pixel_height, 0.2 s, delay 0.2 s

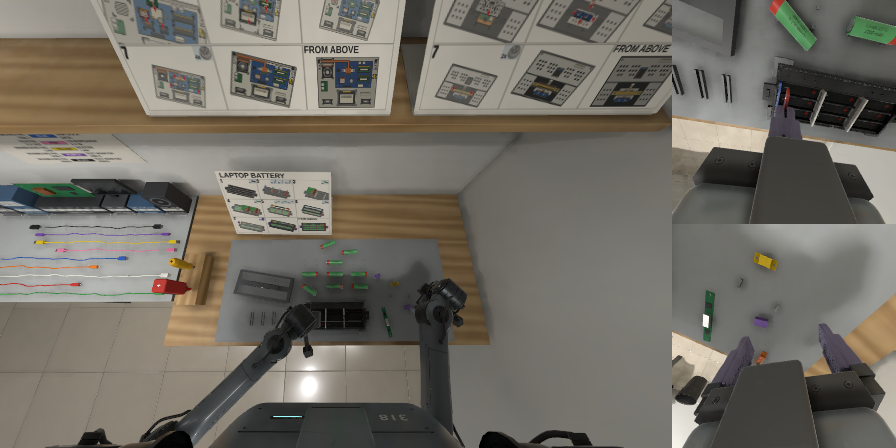R 313 860 43, 0 100 0, 70 0 71, 94. L -99 874 -25, -1 100 0, 100 1 1, 2. Base. Head 0 69. Camera 947, 0 93 36, 100 0 0

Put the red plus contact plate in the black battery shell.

R421298088 L340318073500500499498 B500500500 E500500
